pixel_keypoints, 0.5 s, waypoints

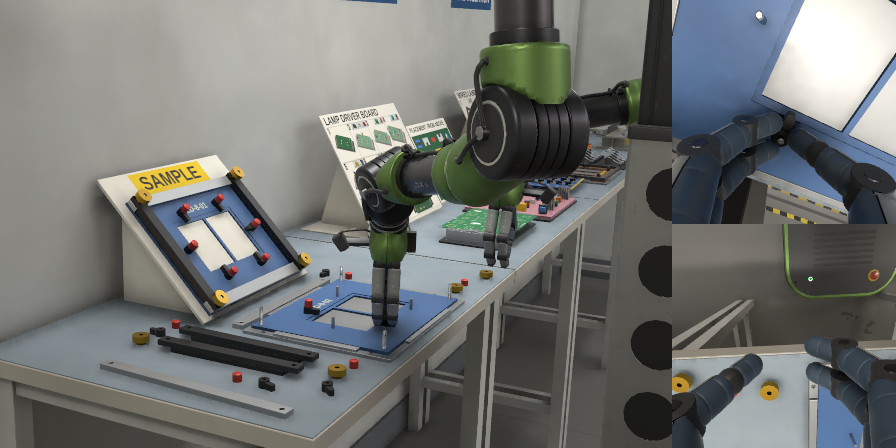R 285 53 1557, -3 98 22, -41 19 -89, 32, tips 0 -25 145, 12 24 146, -12 24 146. L 77 139 1403, -3 98 22, 10 -22 97, 4, tips 0 11 146, 12 -10 147, -12 -10 147. Base. Camera 468, 3 -98 -22

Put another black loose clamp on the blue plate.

R668442500667539501659550498t500500500i500500500m500500500 L551525500549633499548640502t500497499i500503498m500502499 B500500500
